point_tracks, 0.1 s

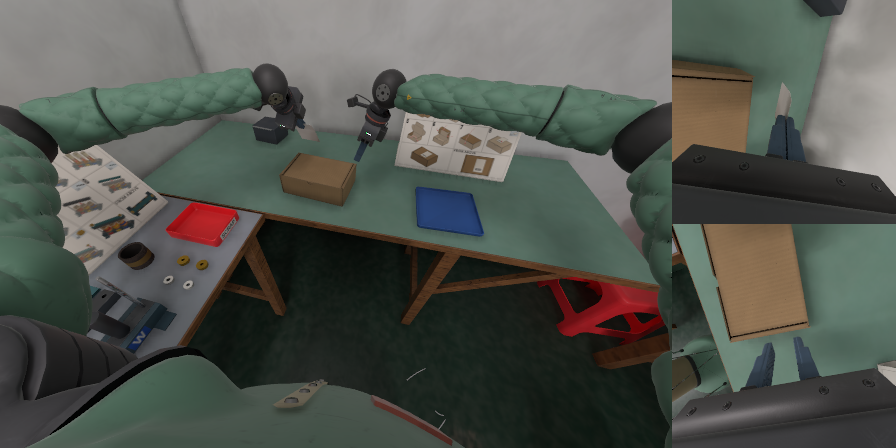R 77 -229 738, -29 56 77, 31 -71 63, 28. L -118 -340 762, 22 3 97, 26 -96 -3, 0. Base. Camera 547, 0 -67 -75
0: (373.8, 120.0, 0.646)
1: (356.5, 157.2, 0.723)
2: (360.1, 149.8, 0.754)
10: (284.7, 103.7, 0.646)
11: (301.0, 120.3, 0.762)
12: (299.5, 126.0, 0.763)
base: (0.000, 0.000, 0.000)

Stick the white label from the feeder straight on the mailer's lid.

0: (373.7, 119.8, 0.645)
1: (356.4, 157.0, 0.723)
2: (360.0, 149.6, 0.753)
10: (294.4, 111.7, 0.617)
11: (310.1, 126.6, 0.733)
12: (308.6, 132.7, 0.734)
base: (0.000, 0.000, -0.001)
